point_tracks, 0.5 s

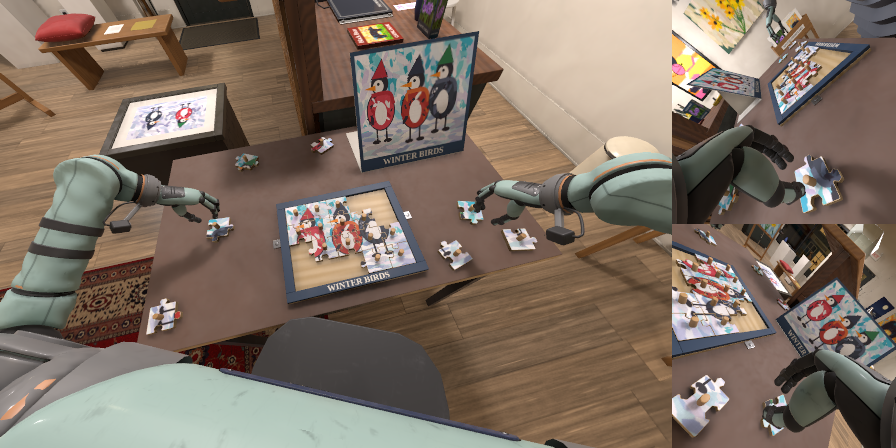R 324 -22 477, 4 50 87, -50 -74 45, 26, tips 13 20 104, 20 59 106, 6 59 105. L -326 -19 560, 4 50 87, -91 38 -18, 26, tips 13 -20 105, 20 -58 106, 5 -59 106. Camera 529, -4 -50 -87
0: (527.2, 174.2, 0.373)
1: (496.2, 220.9, 0.467)
2: (478.8, 205.2, 0.488)
3: (0.013, 0.020, 0.104)
4: (0.020, 0.059, 0.106)
5: (0.006, 0.059, 0.105)
10: (172.6, 184.3, 0.456)
11: (195.3, 218.9, 0.556)
12: (214.0, 211.9, 0.564)
13: (0.013, -0.020, 0.105)
14: (0.020, -0.058, 0.106)
15: (0.005, -0.059, 0.106)

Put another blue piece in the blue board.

0: (526.9, 174.4, 0.373)
1: (496.2, 221.1, 0.467)
2: (478.6, 205.3, 0.488)
10: (184.1, 195.2, 0.488)
11: (203.6, 226.1, 0.588)
12: (221.3, 219.3, 0.596)
